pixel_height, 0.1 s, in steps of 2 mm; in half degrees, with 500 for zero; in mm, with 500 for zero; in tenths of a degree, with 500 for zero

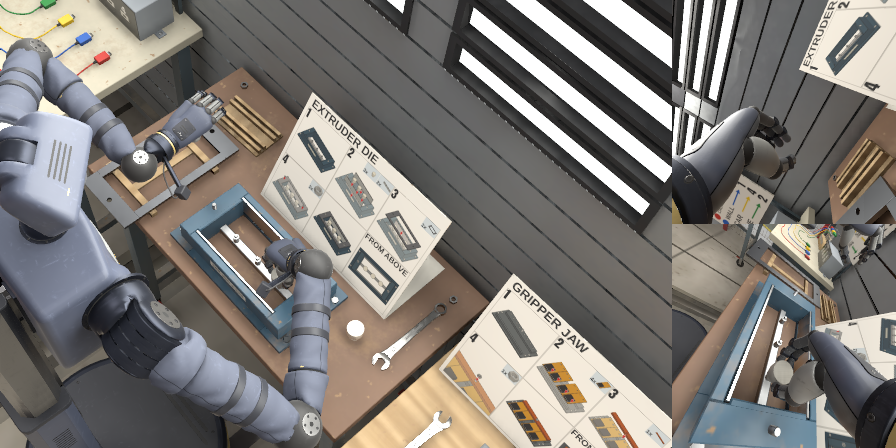R -20 1757 864, 0 100 -2, -52 2 85, 31, tips 15 24 124, 24 69 125, 6 70 125, -10 40 61, -21 40 55. L -176 1626 1187, 27 58 77, -70 67 -25, 20, tips 15 -29 124, 21 -64 125, 4 -64 125, -12 -65 121, -28 -66 109. Base. Camera 2677, 5 87 49, 100 -6 0

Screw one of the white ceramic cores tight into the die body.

R279275460501555500485t502514497i499492498m500492498r500500498l500500498 L212114526500500500499t500500500r500500500l500500500 B500500500
